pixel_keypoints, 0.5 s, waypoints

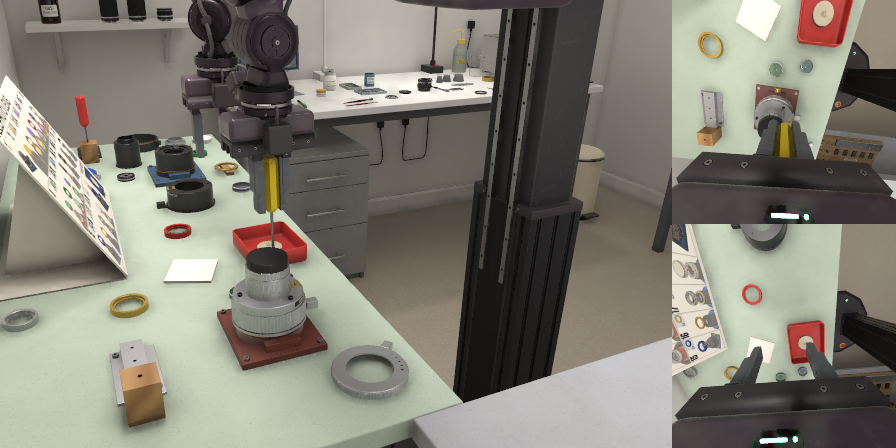R -194 -130 1013, -1 92 40, 92 -15 37, 62. L -87 -30 795, -1 92 40, 89 -18 42, 20. Base. Camera 471, 1 -92 -40

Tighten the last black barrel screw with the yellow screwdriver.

R381278500 L429333498433463498432472496 B500500500
